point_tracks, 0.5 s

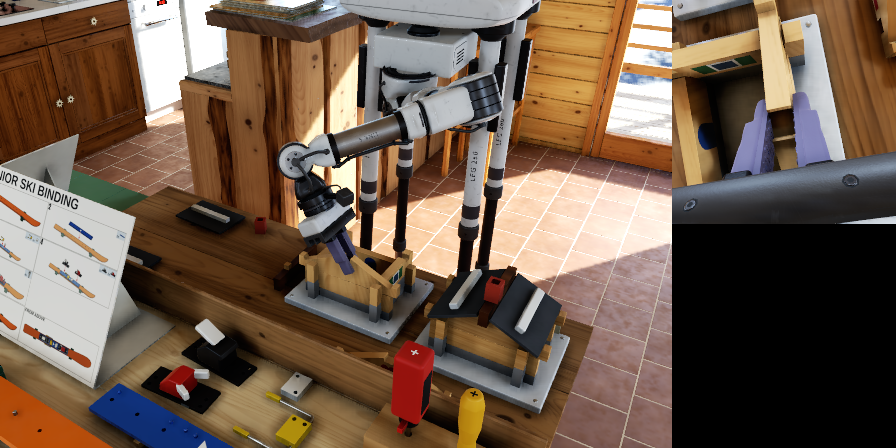R 27 77 1138, 46 87 20, -52 44 -73, 16. Base. Camera 750, 0 -86 -52
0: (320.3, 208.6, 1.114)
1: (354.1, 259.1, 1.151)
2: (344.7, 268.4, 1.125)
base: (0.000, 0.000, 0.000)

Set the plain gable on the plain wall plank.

0: (320.2, 209.1, 1.115)
1: (355.4, 258.2, 1.156)
2: (343.1, 270.3, 1.122)
